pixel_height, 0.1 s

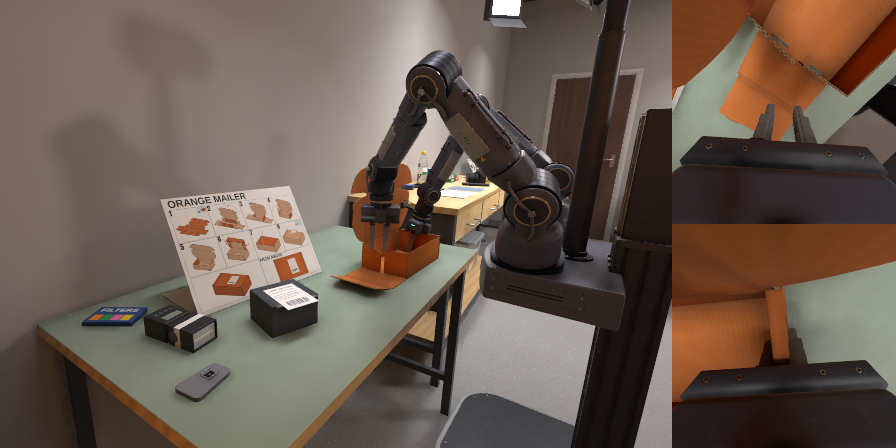R 296 394 1307, -19 97 14, 60 0 80, 12. L 133 301 1019, 0 100 0, 99 0 -10, 25. Base. Camera 415, 1 23 97, 100 -2 0

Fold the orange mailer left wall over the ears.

R409248015502500502488 L372246113500482500475 B500500500
